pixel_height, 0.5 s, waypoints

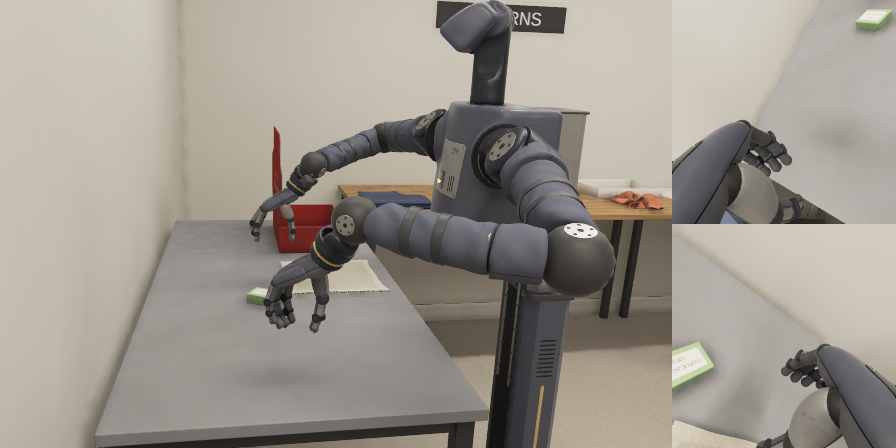R -154 448 1564, 0 100 0, -100 0 -7, 78, tips 15 0 125, 21 93 126, 4 93 126, -13 94 121, -27 94 107. L -46 414 933, 0 100 0, 86 0 -51, 34, tips 15 -22 124, 21 -71 125, 4 -72 125, -12 -72 122, -28 -73 109. Base. Camera 586, 1 25 97, 100 -3 0

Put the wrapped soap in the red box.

R270249121500433501499t500500500i500500500m500500500r500500500l500501500 L301320172500500500499t500500500i500499500m500500500r500501500l500500501
